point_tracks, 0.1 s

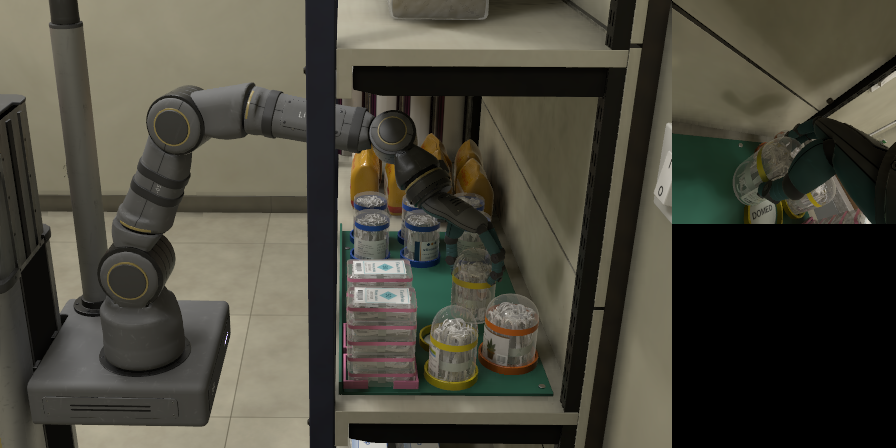R 190 65 1201, 15 95 26, 68 9 -73, 54, tips 12 7 105, 18 73 105, 3 74 105. Base. Camera 631, 0 -92 -40
0: (464.0, 185.6, 1.170)
1: (452.7, 267.0, 1.228)
2: (495.9, 274.0, 1.174)
3: (0.012, 0.007, 0.105)
4: (0.018, 0.073, 0.105)
5: (0.003, 0.074, 0.105)
base: (0.000, 0.000, 0.000)

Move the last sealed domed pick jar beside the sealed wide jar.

0: (440.9, 196.5, 1.145)
1: (434.3, 279.8, 1.198)
2: (468.9, 286.1, 1.154)
3: (0.013, 0.020, 0.104)
4: (0.018, 0.064, 0.105)
5: (0.003, 0.069, 0.104)
